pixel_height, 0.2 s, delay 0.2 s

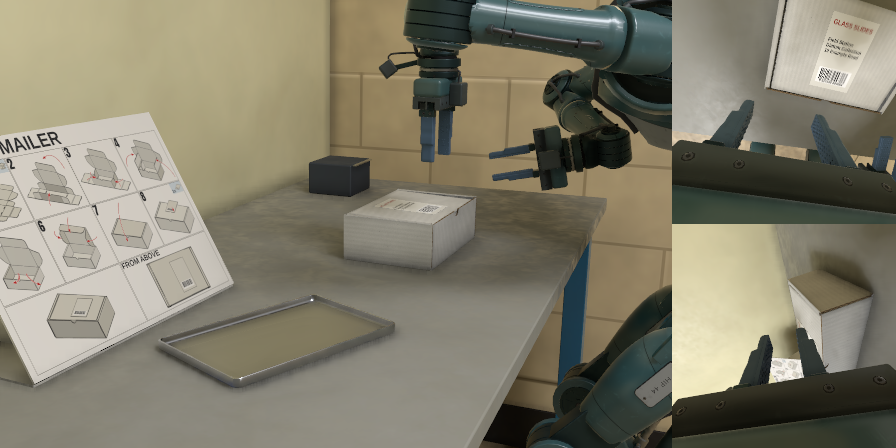R 302 275 1574, -96 20 20, 19 98 -9, 30. L 166 220 1399, 0 100 1, 44 -1 90, 70. Base. Camera 416, 0 24 97, 100 0 0

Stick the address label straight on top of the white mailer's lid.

done
